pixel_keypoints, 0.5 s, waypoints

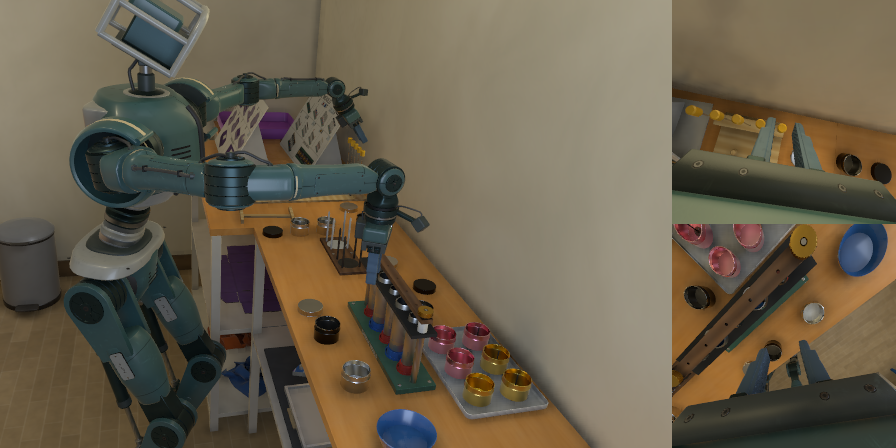R 77 99 1257, -8 91 41, -21 39 -90, 42. L 91 -299 2117, 46 72 51, 27 44 -86, 25. Base. Camera 830, 9 -91 -41

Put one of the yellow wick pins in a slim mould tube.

R542491500 L511336504 B500500500
